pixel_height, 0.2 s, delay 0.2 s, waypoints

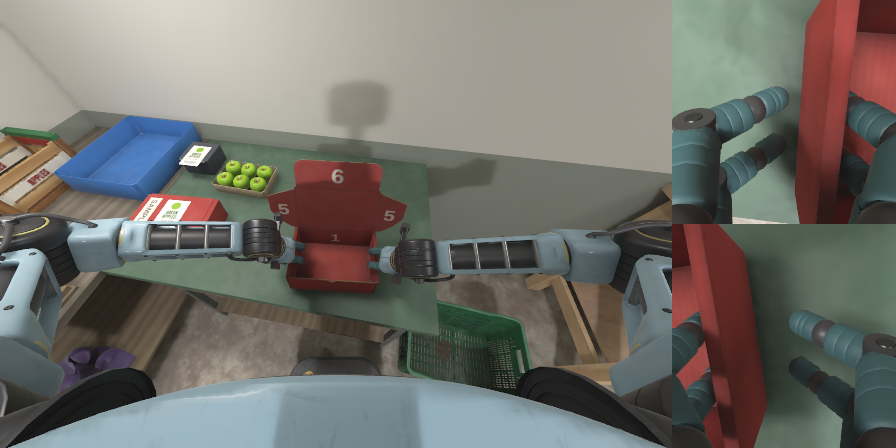R 146 578 273, -2 92 40, 98 10 -18, 45, tips 18 -49 130, 19 11 127, -19 11 127, -19 -44 131. L -141 588 300, 3 95 32, 100 -3 -2, 21, tips 18 32 131, 19 -5 127, -19 -6 127, -19 30 131. Base. Head 0 55. Camera 640, 0 82 57, 100 0 0

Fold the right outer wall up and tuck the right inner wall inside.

R390262055498503497484t500518500i500499500m500500500r500518499 L284254050500499502483t500483496i500508495m500508495r500474493 B500500500
